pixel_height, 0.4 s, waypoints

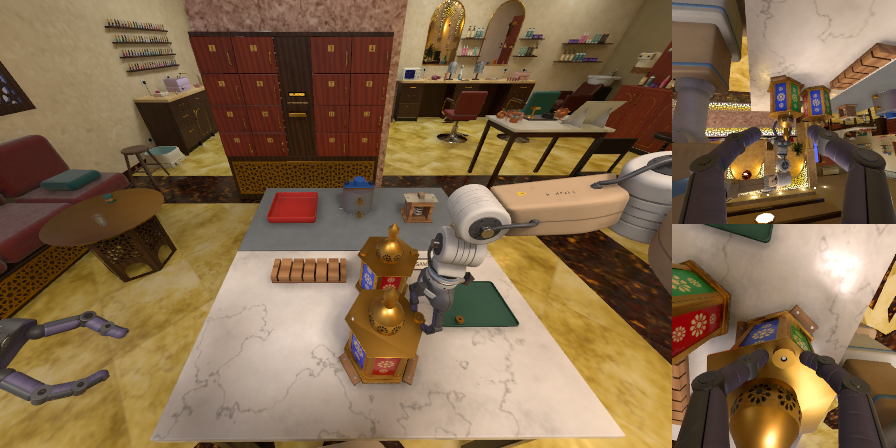R 202 511 281, -5 100 0, 22 1 -98, 32, tips 0 -24 146, 0 24 147. L -366 386 149, 79 57 21, -26 0 97, 49, tips 0 33 146, 0 -32 147. Base. Camera 705, 0 63 78, 100 0 0

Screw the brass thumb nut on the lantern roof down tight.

R419315195499500500490t500505500i500495500 L105352320500500500501t500500500i500499500 B500500500
